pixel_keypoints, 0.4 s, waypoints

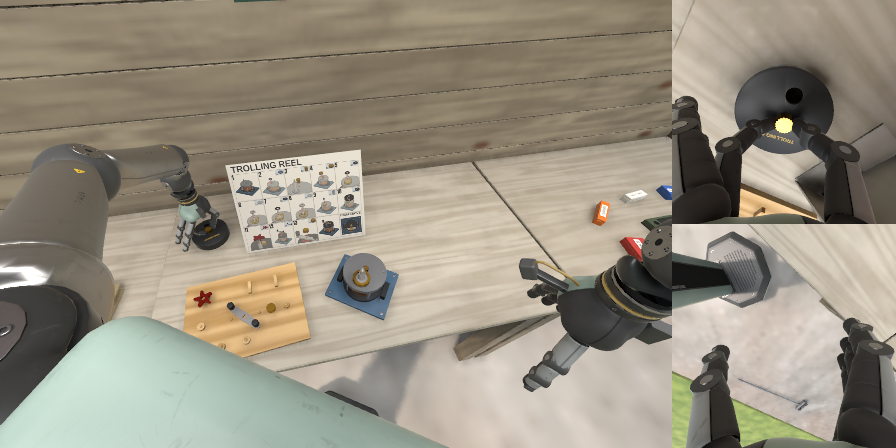R 322 174 408, -1 63 78, 58 -63 52, 126, tips 0 -75 145, 23 74 147, 0 74 147, -23 74 147. L -450 17 918, 0 62 78, 65 -60 47, 14, tips 0 17 144, 23 -95 135, 0 -15 146, -23 -95 135. Base. Head 20 51. Camera 1610, 0 -63 -78

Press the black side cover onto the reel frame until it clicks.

R767622499697731500712611500 L355467488373499486367505493t500480491i500510506m500530484r500509506 B500500500 E499500
